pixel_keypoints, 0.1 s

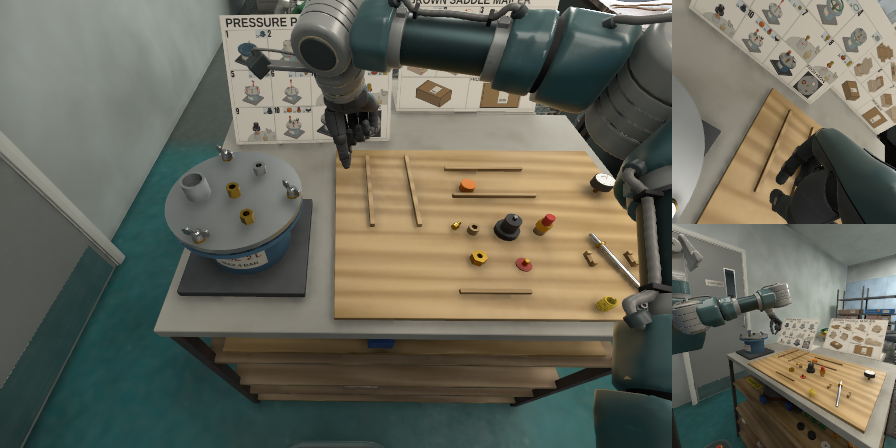R 20 -114 542, 12 83 55, 17 -56 81, 0, tips 16 36 123, 17 57 124, 7 43 73, -10 40 65, -21 39 59. Base. Head 0 52. Camera 540, 0 -62 -79

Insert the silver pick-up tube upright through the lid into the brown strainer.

R534303518537417504541406518t499492502i499508502m500500501r500500501l500500501 B500500500
